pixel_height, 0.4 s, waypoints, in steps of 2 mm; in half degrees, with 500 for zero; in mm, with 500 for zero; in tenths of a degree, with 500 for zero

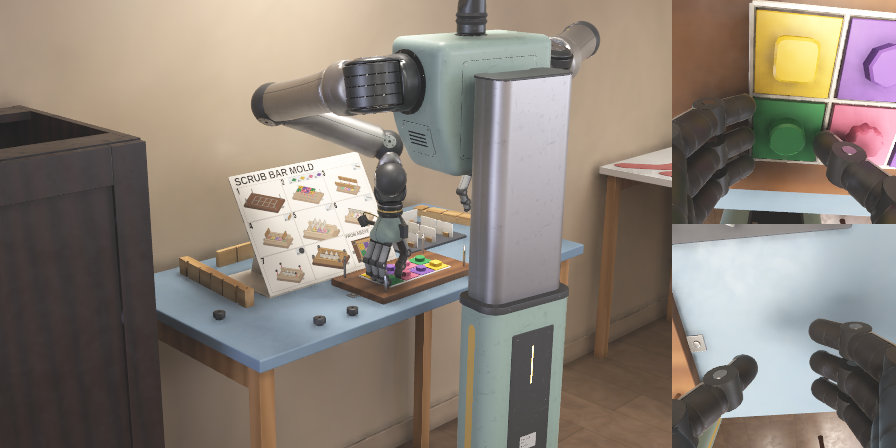R 363 668 2444, -1 100 0, 75 0 67, 34, tips 0 -27 144, 23 25 146, 0 25 146, -23 26 147. L 124 758 2144, 1 100 0, 74 -1 68, 38, tips 0 28 145, 23 -27 146, 0 -27 146, -23 -27 147. Base. Camera 1638, 0 28 96, 100 1 0

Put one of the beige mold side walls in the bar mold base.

R473202485500500500501t500499500i500501500m500500500r500500500 L389268446500498500503t500502500i500499500m500499500r500499500 B500500500
